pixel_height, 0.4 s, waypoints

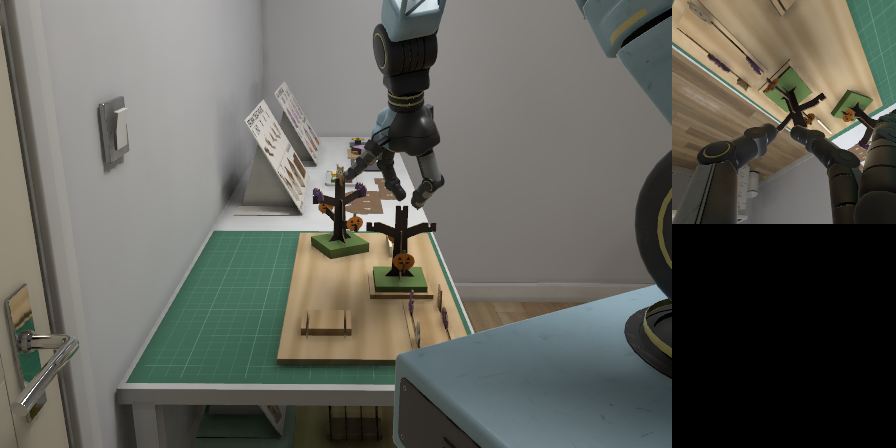R 133 314 1096, 9 95 30, -70 -15 70, 17, tips 0 -22 176, 30 122 160, 0 19 178, -30 125 157. Camera 538, 0 32 95, 100 0 0

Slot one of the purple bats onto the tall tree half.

R410218184507451494501t500500500i500504496m500501500r500499500
